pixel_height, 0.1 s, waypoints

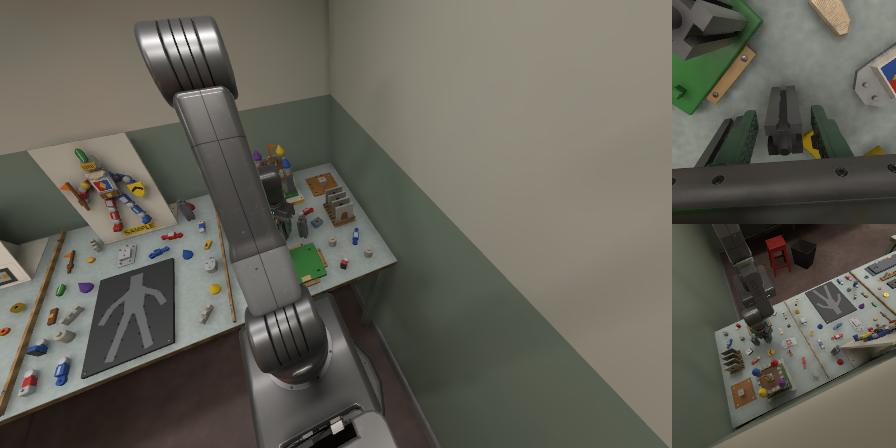R -196 679 539, 0 100 0, -95 0 33, 50. Base. Camera 744, 0 77 63, 100 0 0

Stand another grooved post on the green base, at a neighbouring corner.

R281227061500502499500 B500500500
